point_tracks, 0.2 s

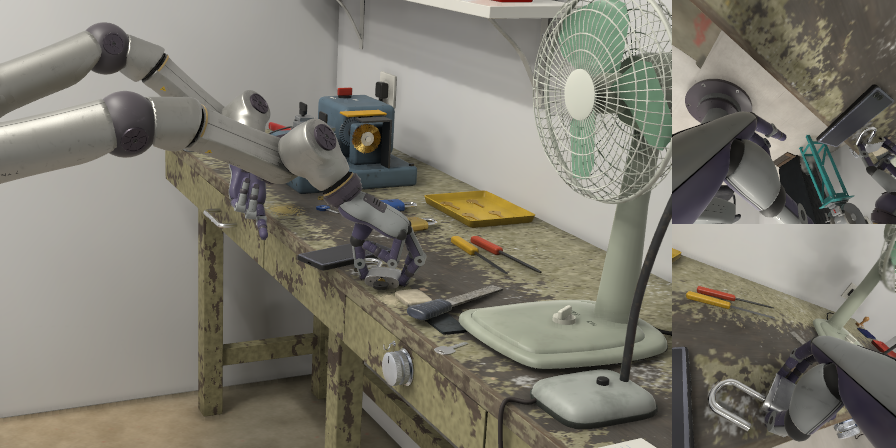R 80 80 1839, 1 91 40, 98 7 -18, 50, tips 17 18 137, 25 84 138, 5 84 138, -11 28 70. L -131 -43 2000, 22 26 -94, 18 -96 -22, 71, tips 17 12 136, 28 -114 138, 5 -36 98, -11 -31 88. Camera 608, 3 -96 -28
0: (384.4, 204.6, 1.790)
1: (363.0, 270.3, 1.845)
2: (404.9, 273.5, 1.832)
3: (0.017, 0.018, 0.137)
4: (0.025, 0.084, 0.138)
5: (0.005, 0.084, 0.138)
6: (-0.011, 0.028, 0.070)
10: (251.7, 183.8, 2.113)
11: (266.0, 174.6, 1.990)
12: (257.4, 223.6, 2.010)
13: (0.017, 0.012, 0.136)
14: (0.028, -0.114, 0.138)
15: (0.005, -0.036, 0.098)
16: (-0.011, -0.031, 0.088)

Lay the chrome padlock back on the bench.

0: (384.4, 205.2, 1.790)
1: (361.3, 270.7, 1.846)
2: (406.5, 274.3, 1.832)
3: (0.017, 0.014, 0.137)
4: (0.026, 0.087, 0.138)
5: (0.005, 0.087, 0.138)
10: (251.7, 183.8, 2.113)
11: (266.1, 174.5, 1.990)
12: (257.4, 223.6, 2.010)
13: (0.017, 0.013, 0.136)
14: (0.028, -0.114, 0.137)
15: (0.005, -0.036, 0.099)
